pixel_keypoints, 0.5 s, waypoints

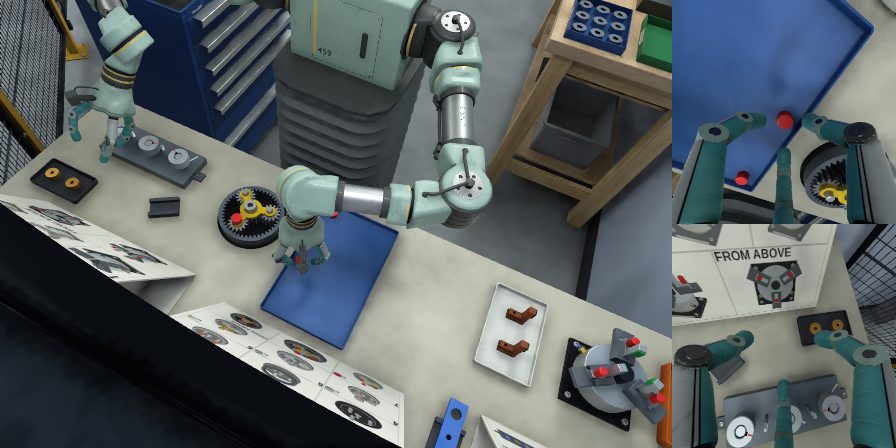R -512 -172 931, -46 77 45, -49 -64 59, 77, tips 0 -47 147, 41 23 146, -40 23 147. L -76 66 948, -7 52 85, -83 44 -34, 47, tips 0 32 146, 27 -15 147, -27 -16 146. Base. Camera 896, 7 -52 -85

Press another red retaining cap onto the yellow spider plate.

R278307500270400497262362502t500500500i500500500m500500500 L466507522454556520477538517t500496500i496503500m504502500 B500500500
